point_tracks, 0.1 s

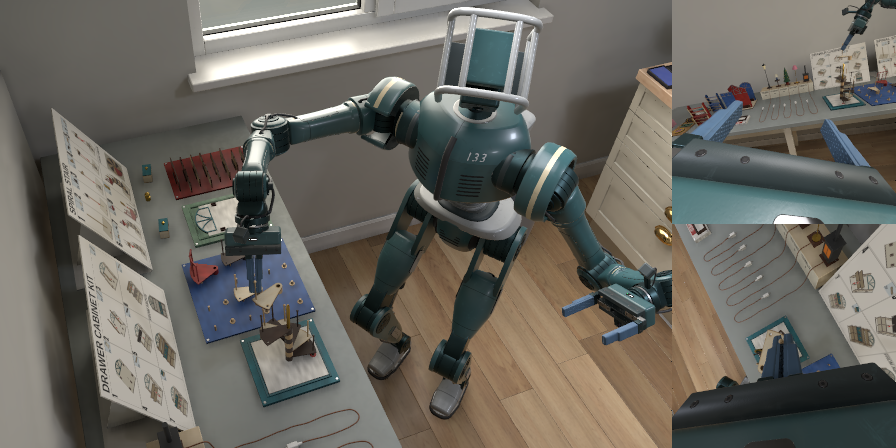R -166 127 1414, 1 97 26, -100 3 -8, 2. L 506 201 1385, -91 32 -25, -36 -34 87, 110. Base. Camera 1411, 4 -69 -73
0: (252.0, 228.6, 1.383)
1: (259.8, 284.7, 1.415)
2: (248.9, 285.1, 1.413)
10: (634.6, 302.2, 1.415)
11: (565.6, 308.6, 1.441)
12: (609.3, 338.6, 1.328)
base: (0.000, 0.000, 0.000)

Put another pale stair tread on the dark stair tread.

0: (251.7, 232.7, 1.376)
1: (258.7, 289.0, 1.408)
2: (248.8, 289.4, 1.406)
10: (634.6, 301.9, 1.415)
11: (565.6, 308.3, 1.441)
12: (609.3, 338.3, 1.328)
